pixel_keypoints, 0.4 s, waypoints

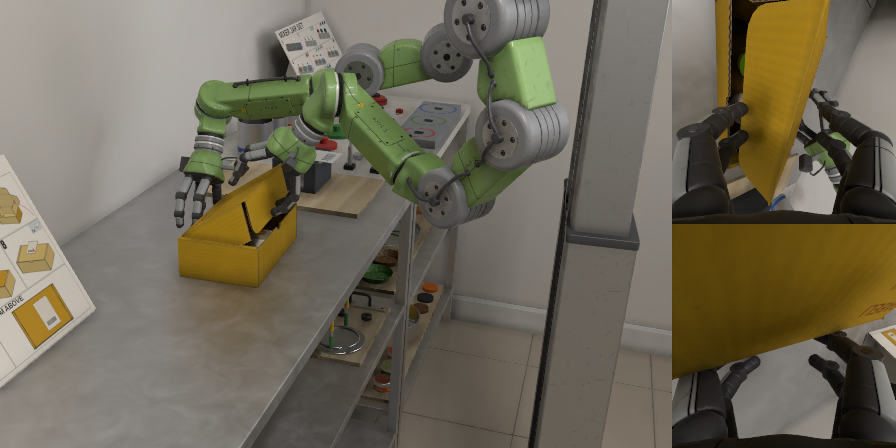R -281 1 1698, -14 98 -11, -19 -14 -97, 60, tips 18 -37 146, 18 38 147, -18 38 147, -18 -38 147. L -150 -64 1612, -61 66 44, -79 -58 -22, 81, tips 18 49 147, 18 -48 147, -18 -52 147, -18 49 147. Base. Camera 720, 3 -92 -39

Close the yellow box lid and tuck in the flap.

R370413500368504502353495498t500499500i500501500m500500500r500500500 L436372506392440511443469499t500500500i500500500m500504500r500501500 B500500500
